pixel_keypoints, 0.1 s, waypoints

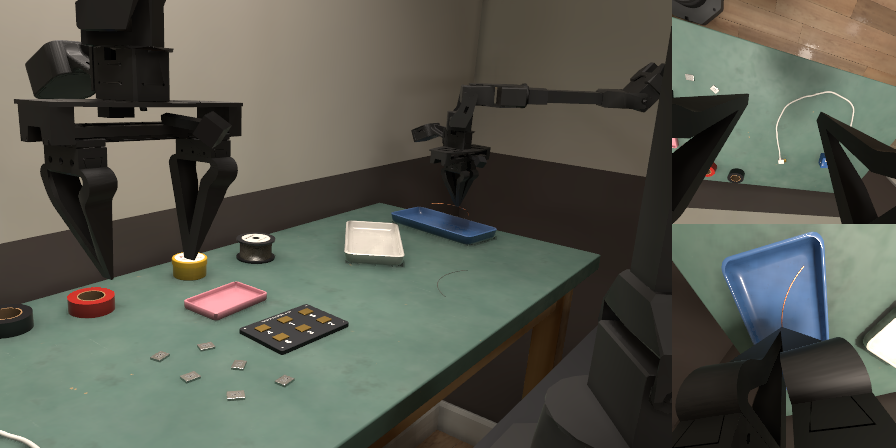R 236 -47 1258, -6 96 27, -71 15 -69, 0. L -131 18 446, -3 98 21, -61 14 -78, 66. Camera 358, 5 -96 -28

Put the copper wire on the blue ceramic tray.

R623376502619466502613468502 L307274500256555501360523501
